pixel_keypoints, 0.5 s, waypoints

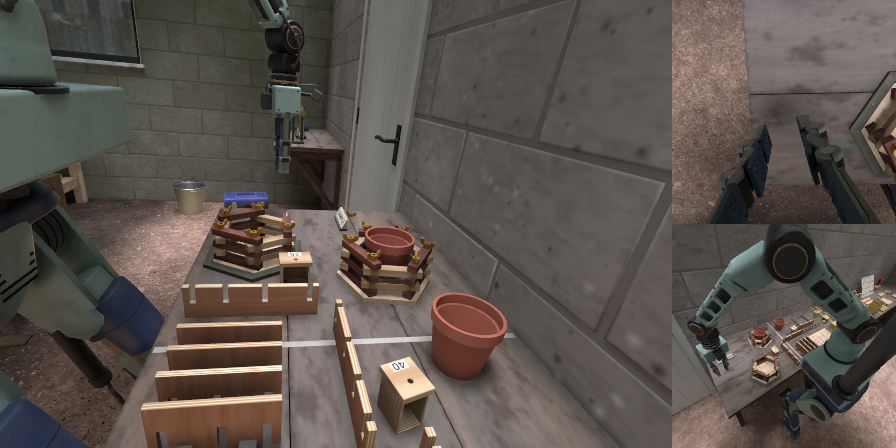R -138 -154 838, -9 92 38, 38 39 -84, 30. Base. Camera 334, 8 -92 -38

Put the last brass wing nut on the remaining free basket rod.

R463336512455407502469413520
